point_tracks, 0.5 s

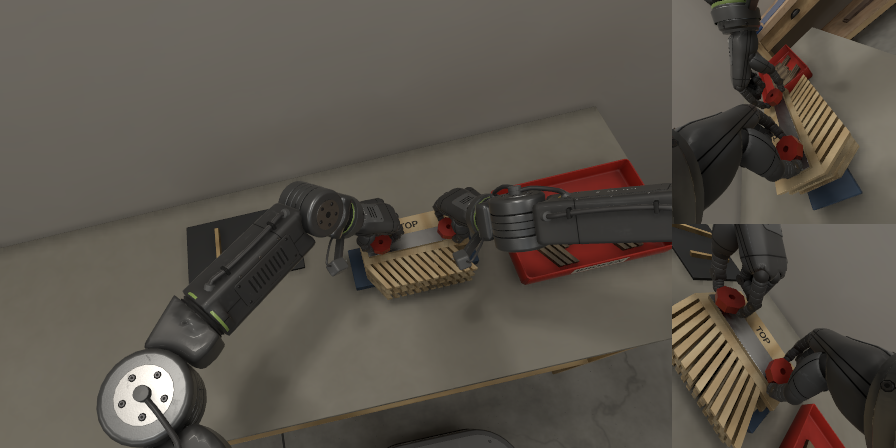R 197 8 748, 13 44 89, -50 -74 44, 18, tips 14 19 104, 12 63 105, 6 38 54, -8 36 48, -18 35 43. L 78 32 750, 10 43 90, -94 34 -6, 19, tips 15 -18 104, 13 -61 105, 5 -38 54, -9 -34 49, -18 -34 44. Base. Camera 814, -11 -43 -90
0: (457.1, 192.5, 0.641)
1: (455.4, 235.7, 0.740)
2: (441.7, 219.1, 0.756)
3: (0.014, 0.019, 0.104)
4: (0.012, 0.063, 0.105)
5: (0.006, 0.038, 0.054)
6: (-0.008, 0.036, 0.048)
7: (-0.018, 0.035, 0.043)
10: (379.2, 210.0, 0.643)
11: (369.2, 245.4, 0.749)
12: (390.2, 237.7, 0.752)
13: (0.015, -0.018, 0.104)
14: (0.013, -0.061, 0.105)
15: (0.005, -0.038, 0.054)
16: (-0.009, -0.034, 0.049)
17: (-0.018, -0.034, 0.044)
base: (0.000, 0.000, 0.000)

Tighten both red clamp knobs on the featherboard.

0: (457.7, 192.6, 0.640)
1: (447.9, 232.5, 0.743)
2: (448.3, 220.3, 0.753)
3: (0.015, 0.030, 0.102)
4: (0.014, 0.051, 0.103)
5: (0.006, 0.037, 0.053)
6: (-0.008, 0.036, 0.047)
10: (379.0, 210.1, 0.643)
11: (373.9, 240.1, 0.753)
12: (387.4, 243.5, 0.747)
13: (0.011, -0.029, 0.102)
14: (0.014, -0.049, 0.103)
15: (0.005, -0.037, 0.054)
16: (-0.008, -0.035, 0.048)
